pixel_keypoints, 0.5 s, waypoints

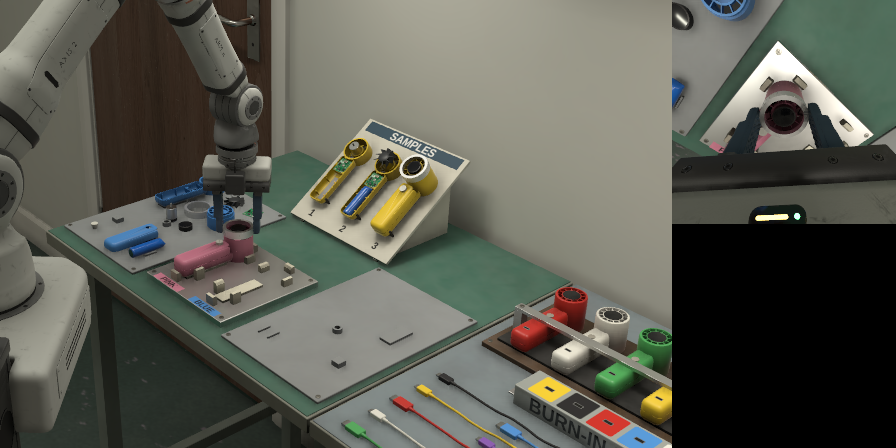R -168 1 1922, -2 89 45, 100 3 -1, 52. Base. Camera 942, 2 -89 -45

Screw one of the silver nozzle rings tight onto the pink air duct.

R401404500395488514410512486 B500500500
